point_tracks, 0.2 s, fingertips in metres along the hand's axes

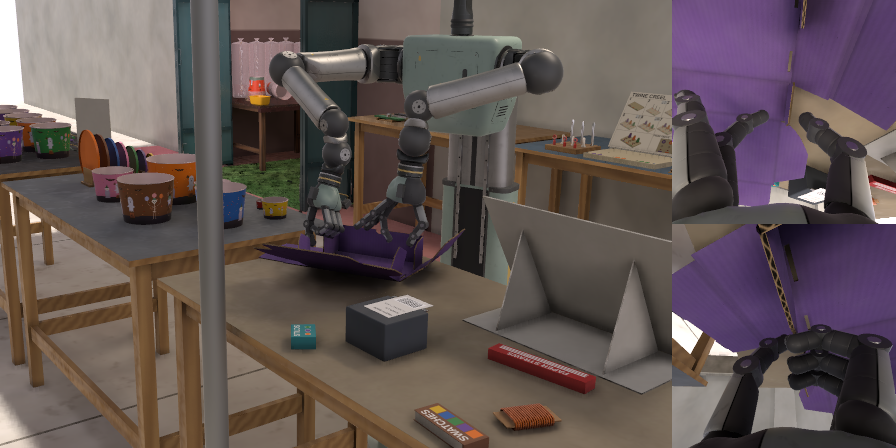R -59 42 2087, -26 97 -2, 74 19 -64, 0, tips 0 0 145, 23 11 108, 0 12 108, -23 11 108. L 152 32 1904, -14 98 16, 90 19 -40, 35, tips 0 27 145, 23 -95 135, 0 -25 146, -23 -103 129. Base. Camera 625, 1 -97 -25
0: (324.5, 194.5, 2.089)
1: (309.6, 238.2, 2.094)
2: (315.2, 239.8, 2.081)
3 thumb: (0.000, 0.000, 0.145)
4 index: (0.023, 0.011, 0.108)
5 middle: (0.000, 0.012, 0.108)
6 ring: (-0.023, 0.011, 0.108)
10: (406.6, 186.9, 1.884)
11: (409.7, 238.9, 1.893)
12: (388.3, 234.3, 1.915)
13 thumb: (0.000, 0.027, 0.145)
14 index: (0.023, -0.095, 0.135)
15 middle: (0.000, -0.025, 0.146)
16 ring: (-0.023, -0.103, 0.129)
base: (0.000, 0.000, 0.000)

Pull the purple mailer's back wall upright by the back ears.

0: (329.3, 194.7, 2.095)
1: (309.4, 236.4, 2.095)
2: (314.8, 238.4, 2.081)
3 thumb: (0.000, 0.001, 0.144)
10: (407.7, 186.8, 1.884)
11: (410.6, 238.9, 1.892)
12: (389.1, 234.2, 1.914)
14 index: (0.023, -0.100, 0.132)
15 middle: (0.000, -0.026, 0.146)
